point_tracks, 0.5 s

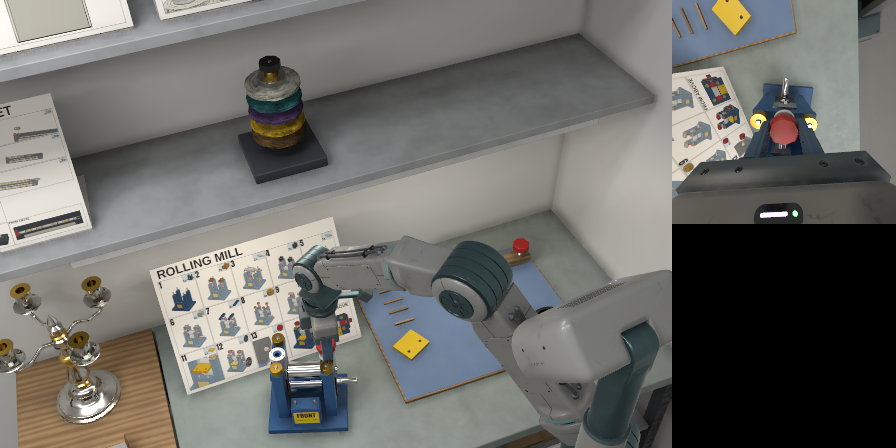R -21 245 1533, 7 73 68, 17 67 -73, 39. Base. Camera 1417, -6 -73 -68
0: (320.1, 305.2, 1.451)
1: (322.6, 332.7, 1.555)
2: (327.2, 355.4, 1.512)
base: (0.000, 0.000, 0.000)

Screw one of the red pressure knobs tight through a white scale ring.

0: (320.1, 305.2, 1.450)
1: (322.2, 330.0, 1.559)
2: (327.6, 358.4, 1.506)
